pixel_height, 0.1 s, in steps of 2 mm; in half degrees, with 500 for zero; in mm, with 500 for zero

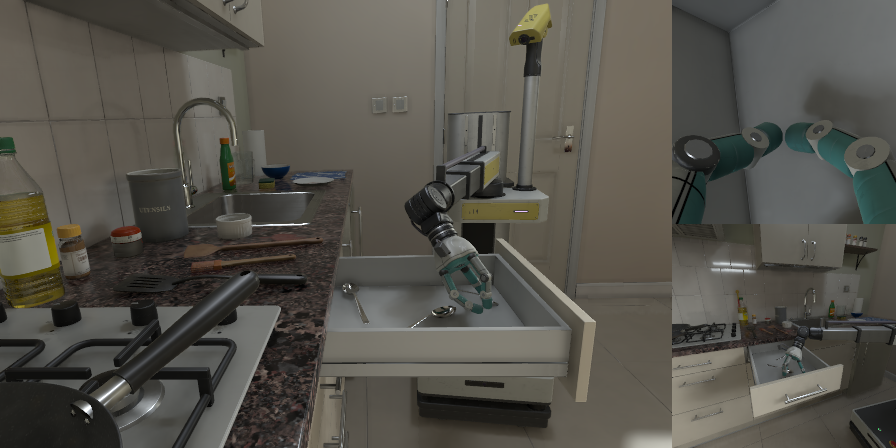R 278 381 775, 34 71 -61, -45 70 56, 74, tips 0 -10 147, 8 5 146, -99 59 124. Camera 1198, -1 25 97, 100 4 0

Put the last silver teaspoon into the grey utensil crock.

R486304409499483500497t500500500i500500500m502494504
